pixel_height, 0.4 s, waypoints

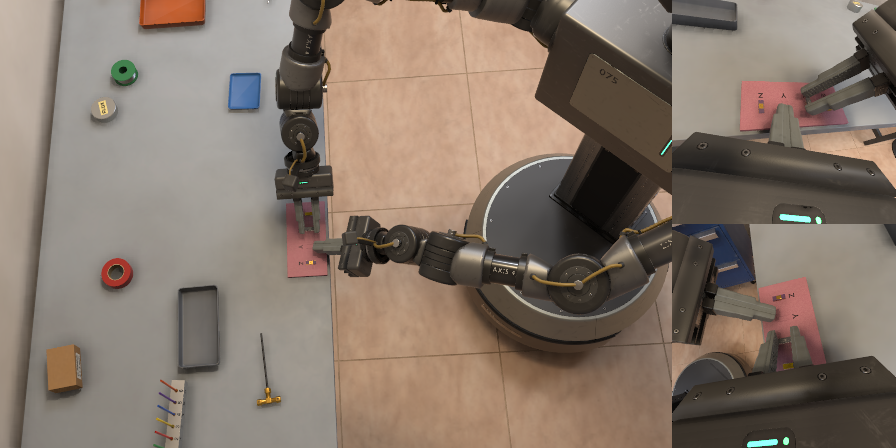R -145 1494 574, 3 74 -67, -100 0 -5, 19. L -123 1500 531, -83 52 18, 22 0 98, 0. Camera 1521, -6 93 36, 100 6 0

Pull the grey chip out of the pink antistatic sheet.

R307223041500500500492 L320247015500501497501
